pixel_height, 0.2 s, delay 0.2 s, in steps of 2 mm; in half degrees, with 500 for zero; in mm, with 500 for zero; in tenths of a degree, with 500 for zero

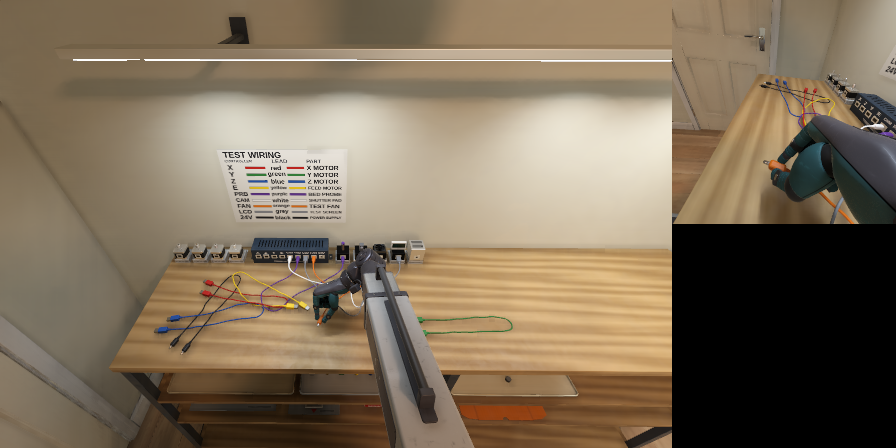R -44 797 520, -17 87 -47, -94 0 34, 0, tips 16 37 122, 16 60 122, 7 32 77, -8 29 69, -16 30 60. Base. Camera 1704, 0 64 77, 100 0 0

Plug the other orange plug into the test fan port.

R323312456505512497500t503518493i502485496m500499495r500500495l500500498 B500500500
